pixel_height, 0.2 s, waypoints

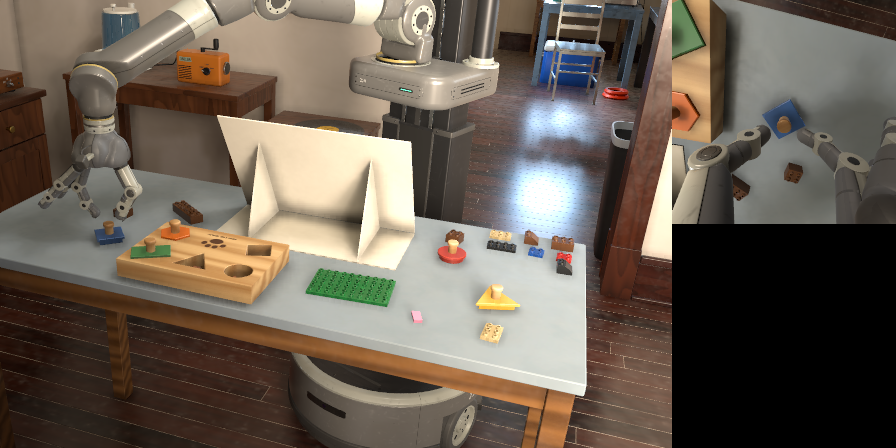R -459 605 1375, 0 100 0, -99 0 16, 35, tips 0 -30 176, 30 125 157, 0 28 178, -30 124 157. Camera 677, 2 41 91, 100 -5 0

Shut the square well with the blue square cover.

R106208071500500500499t500500500i500500500m500500500r500500500
